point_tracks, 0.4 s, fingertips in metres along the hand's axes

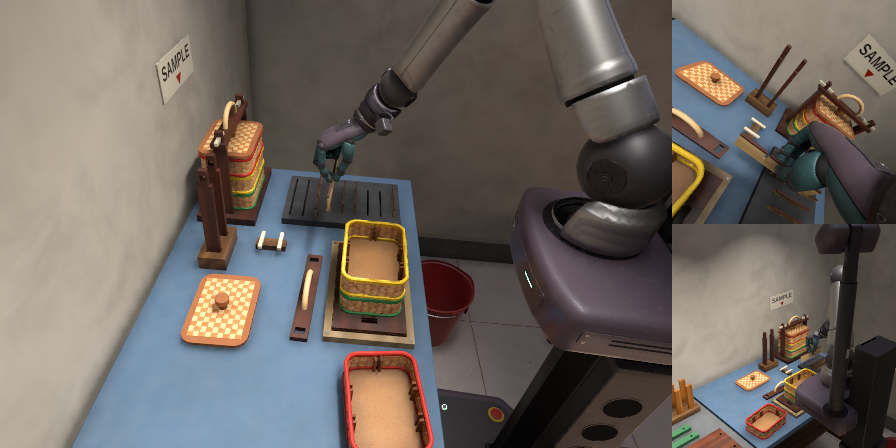R -6 -106 983, -7 78 62, -100 -9 -1, 0, tips 15 41 124, 20 56 125, 3 55 123, -10 40 66, -21 39 59. Base. Camera 717, 6 -77 -63
0: (336.5, 125.4, 0.908)
1: (336.9, 175.4, 0.983)
2: (327.9, 174.6, 0.983)
3 thumb: (0.015, 0.041, 0.124)
4 index: (0.020, 0.056, 0.125)
5 middle: (0.003, 0.055, 0.123)
6 ring: (-0.010, 0.040, 0.066)
7 little: (-0.021, 0.039, 0.059)
base: (0.000, 0.000, 0.000)

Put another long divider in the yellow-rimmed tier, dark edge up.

0: (365.8, 138.8, 0.813)
1: (364.3, 193.5, 0.887)
2: (354.3, 192.7, 0.887)
3 thumb: (0.016, 0.051, 0.120)
4 index: (0.021, 0.051, 0.123)
5 middle: (0.004, 0.051, 0.121)
7 little: (-0.021, 0.039, 0.060)
